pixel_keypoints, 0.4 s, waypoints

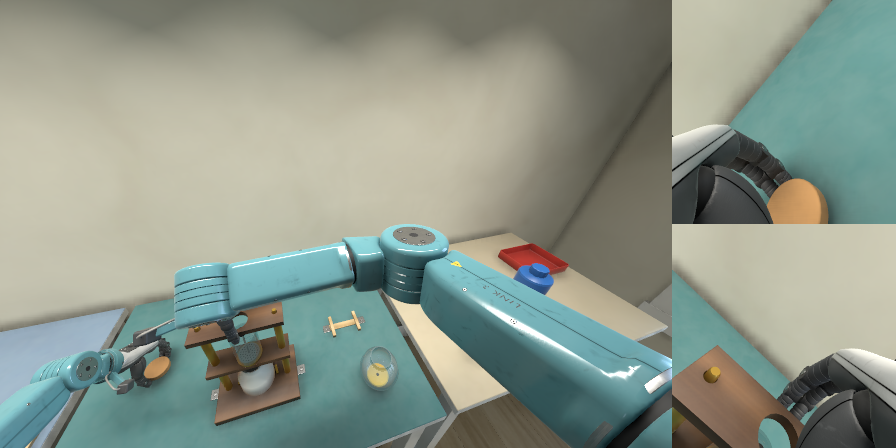R -207 202 467, 0 84 54, -28 -52 81, 61, tips 15 8 124, 21 84 126, 4 84 125. L -495 396 619, 0 85 53, 1 53 -85, 58, tips 15 -10 125, 21 -83 126, 4 -82 126. Base. Camera 686, 0 -85 -53

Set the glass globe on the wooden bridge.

R390564467405658459405602482t500494500i500507500m500508500 L301675500314729516328697485t501478497i500513498m500508498
